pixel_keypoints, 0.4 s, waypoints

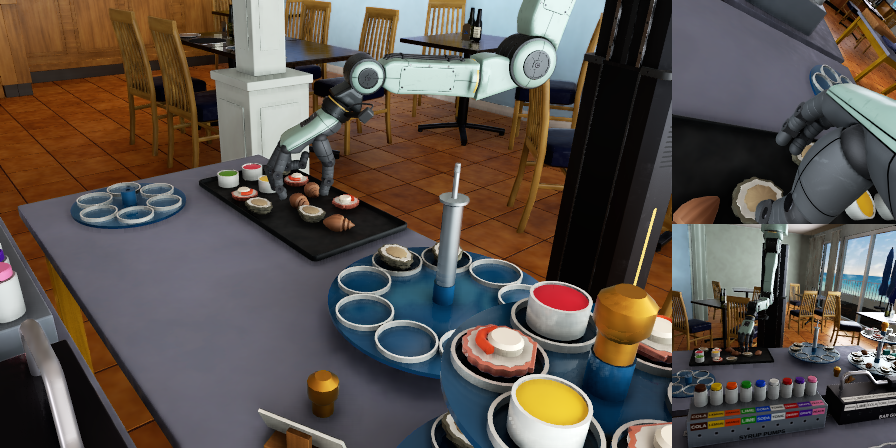R -69 -73 1184, -2 90 43, -99 5 -14, 66, tips 19 14 148, 31 99 150, 8 99 150, -13 48 80. Base. Camera 517, 1 -90 -43

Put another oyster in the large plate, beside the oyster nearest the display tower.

R473363510491442517455450501t500500500i500500500m500500500r500500501 B500500500
